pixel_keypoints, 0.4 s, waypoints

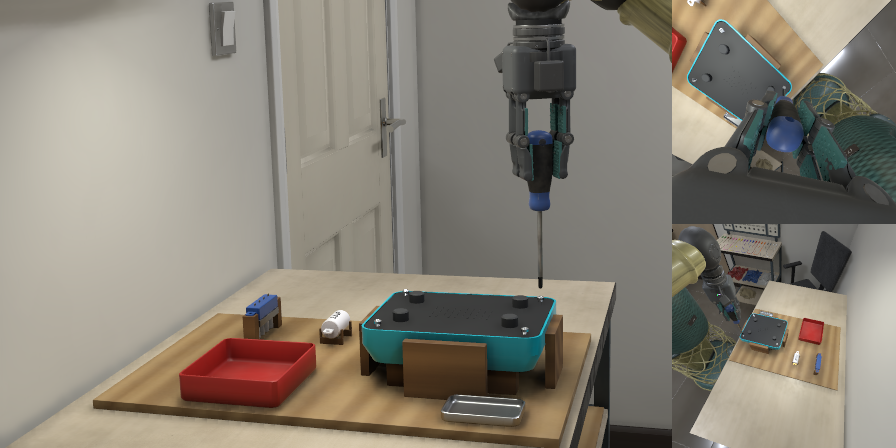R 258 -77 1384, 4 98 20, 99 -7 13, 31. Base. Camera 1339, -4 -98 -20

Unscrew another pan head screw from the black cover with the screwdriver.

R700261499688402512715406486 B501500500
